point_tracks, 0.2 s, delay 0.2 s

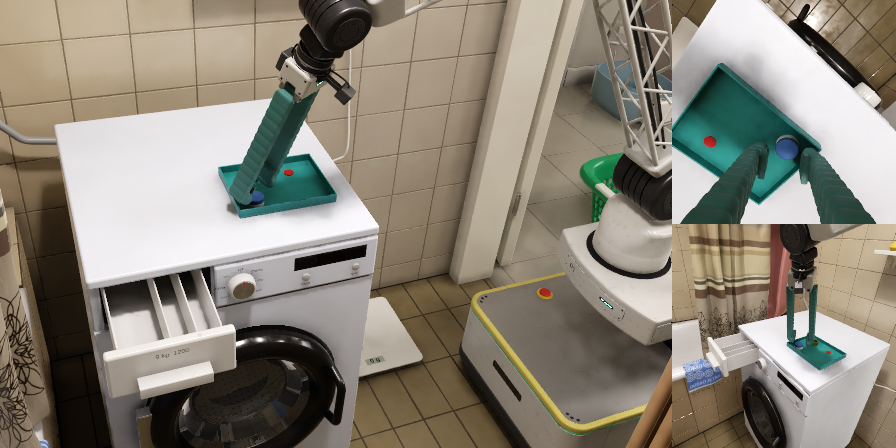R -157 -83 1445, -38 59 71, -55 47 -69, 48. Camera 1719, 7 -80 -60
0: (273.7, 138.4, 1.360)
1: (264.4, 172.7, 1.468)
2: (242.5, 188.0, 1.421)

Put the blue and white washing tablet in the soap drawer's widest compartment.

0: (276.7, 143.8, 1.375)
1: (267.2, 177.4, 1.484)
2: (245.6, 192.7, 1.437)
